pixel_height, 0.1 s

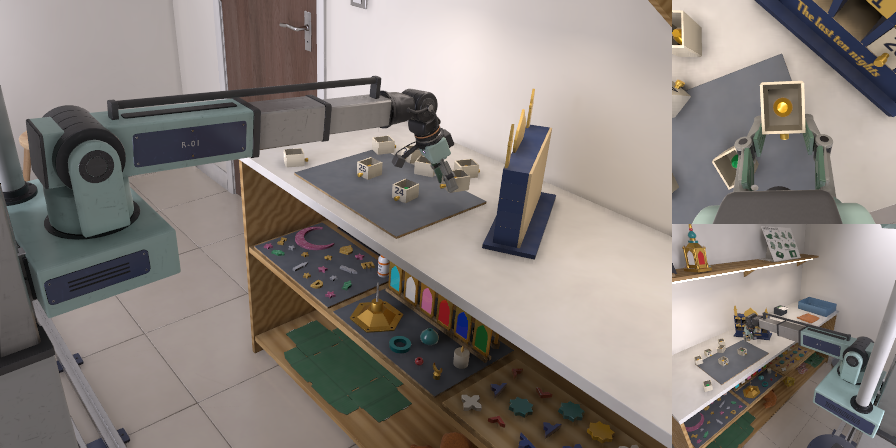R 280 718 1497, 40 91 13, 31 0 -95, 45. Base. Camera 801, 0 49 87, 100 -1 0

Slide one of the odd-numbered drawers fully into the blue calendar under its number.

R455178084500524500495 B500500500
